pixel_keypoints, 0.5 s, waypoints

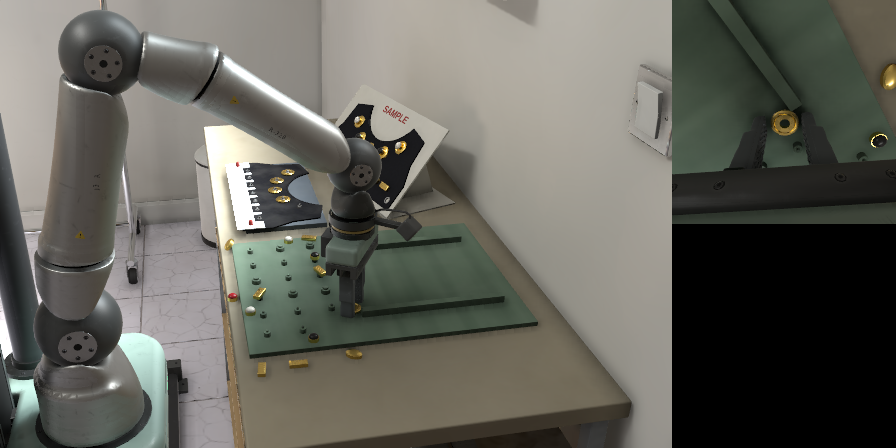R 25 118 1199, 0 89 45, -32 43 -84, 34. Camera 671, 0 -89 -45

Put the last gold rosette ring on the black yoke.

R516509500517609488513619512
